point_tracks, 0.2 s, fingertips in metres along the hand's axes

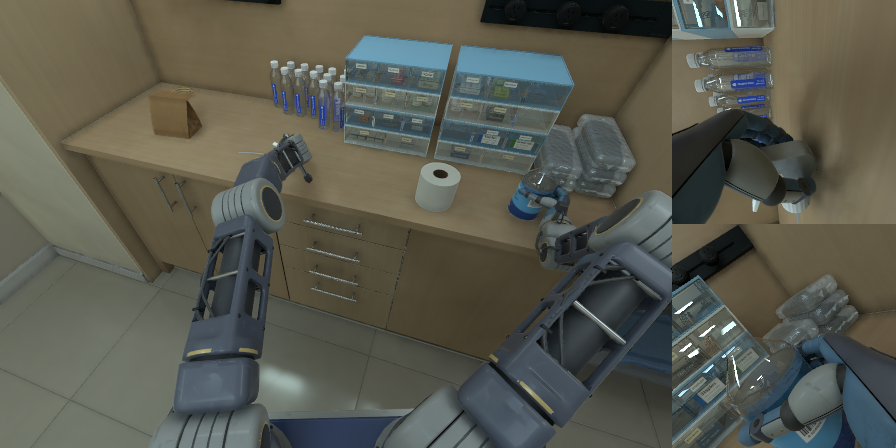R 525 -96 844, -37 -67 64, 93 -27 25, 79, tips 13 -7 104, 18 85 105, 4 83 105, -10 84 102. L -151 -219 1055, -54 22 82, -47 73 -50, 39, tips 13 -13 104, 18 -64 105, 4 -66 105, -10 -66 102. Camera 633, 0 -69 -72
0: (574.7, 216.7, 0.767)
1: (521.1, 190.9, 0.832)
2: (550.4, 182.0, 0.857)
3 thumb: (0.013, -0.007, 0.104)
4 index: (0.018, 0.085, 0.105)
5 middle: (0.004, 0.083, 0.105)
6 ring: (-0.010, 0.084, 0.102)
10: (305.8, 140.3, 0.957)
11: (283.9, 161.7, 1.040)
12: (293.7, 150.2, 1.070)
13 thumb: (0.013, -0.013, 0.104)
14 index: (0.018, -0.064, 0.105)
15 middle: (0.004, -0.066, 0.105)
16 ring: (-0.010, -0.066, 0.102)

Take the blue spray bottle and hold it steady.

0: (574.9, 216.8, 0.767)
1: (521.0, 191.1, 0.832)
2: (550.8, 182.0, 0.857)
3 thumb: (0.013, -0.010, 0.103)
4 index: (0.018, 0.088, 0.105)
5 middle: (0.004, 0.078, 0.105)
6 ring: (-0.010, 0.079, 0.102)
10: (305.7, 140.3, 0.957)
11: (284.5, 160.9, 1.042)
12: (292.9, 151.0, 1.068)
13 thumb: (0.013, -0.017, 0.104)
14 index: (0.018, -0.060, 0.105)
15 middle: (0.004, -0.061, 0.105)
16 ring: (-0.010, -0.061, 0.102)
